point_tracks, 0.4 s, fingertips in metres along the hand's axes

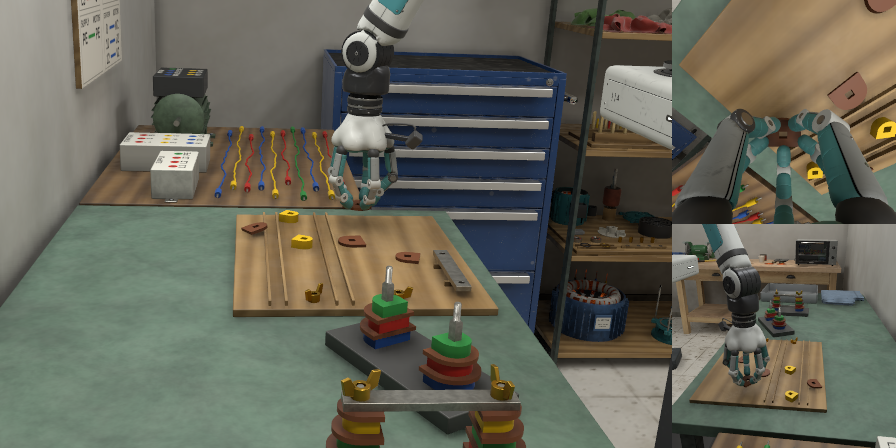R 41 -45 1423, -4 95 30, -100 -2 -7, 30, tips 0 -21 145, 21 -7 146, 16 20 146, -14 18 146, -26 -10 146. Base. Camera 451, 4 -95 -31
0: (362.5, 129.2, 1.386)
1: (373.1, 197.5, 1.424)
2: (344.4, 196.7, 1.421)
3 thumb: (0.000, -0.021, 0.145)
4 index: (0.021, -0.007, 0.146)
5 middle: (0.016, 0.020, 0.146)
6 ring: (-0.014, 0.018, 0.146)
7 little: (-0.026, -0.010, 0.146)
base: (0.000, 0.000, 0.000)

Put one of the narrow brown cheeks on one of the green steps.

0: (362.7, 123.6, 1.383)
1: (369.2, 192.1, 1.421)
2: (348.9, 191.6, 1.418)
3 thumb: (0.000, -0.014, 0.142)
4 index: (0.010, -0.003, 0.140)
5 middle: (0.006, 0.009, 0.140)
6 ring: (-0.006, 0.009, 0.140)
7 little: (-0.012, -0.004, 0.139)
